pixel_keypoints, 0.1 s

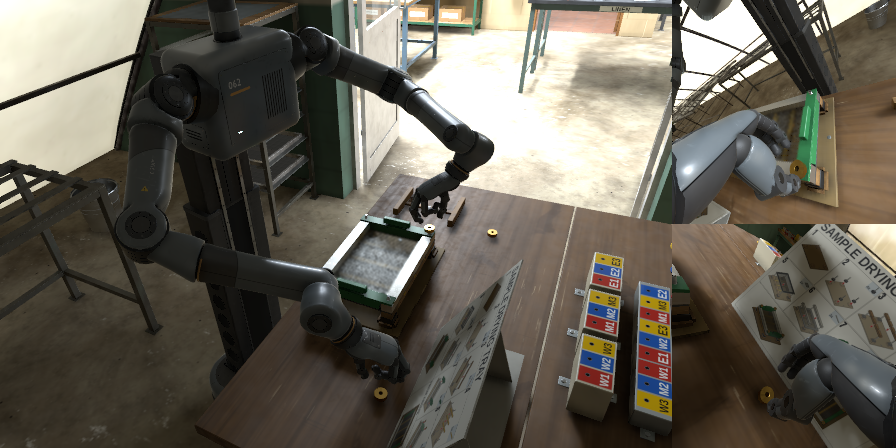R 88 302 994, 5 82 57, 100 -1 -8, 41, tips 17 18 124, 26 75 125, 6 76 124, -13 40 67. L 255 -24 1334, 7 82 56, 99 -14 8, 40, tips 17 -18 124, 26 -75 125, 6 -75 125, -13 -40 67. Base. Camera 893, -6 -82 -57

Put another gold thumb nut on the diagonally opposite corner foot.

R542665503526725504559727502t500500500i500499500m500500500r500500500 L594428500604483500579487500t500500500i500500500m500500500r500500500 B500500500
